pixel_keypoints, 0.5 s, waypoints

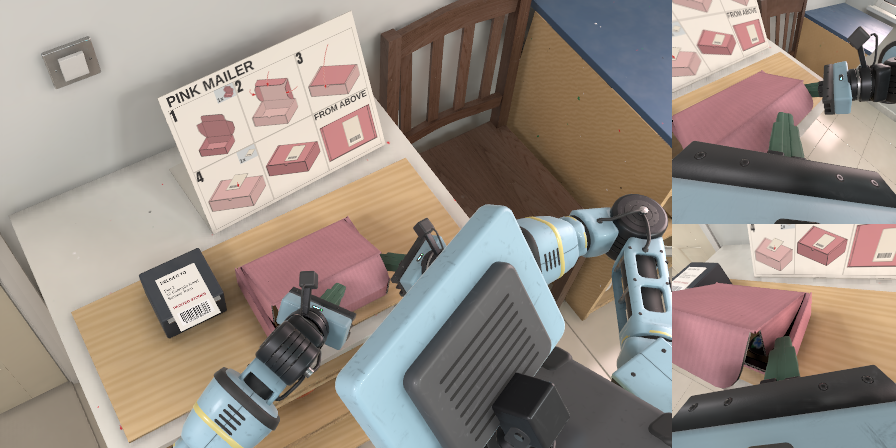R 79 67 1456, -72 -7 69, 52 -72 47, 0. L 3 114 1328, 35 -35 87, 90 37 -21, 0. Base. Camera 1355, 3 -53 -85

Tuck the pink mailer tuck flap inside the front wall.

R595562500539561500547547502 L498643529528598527517591527
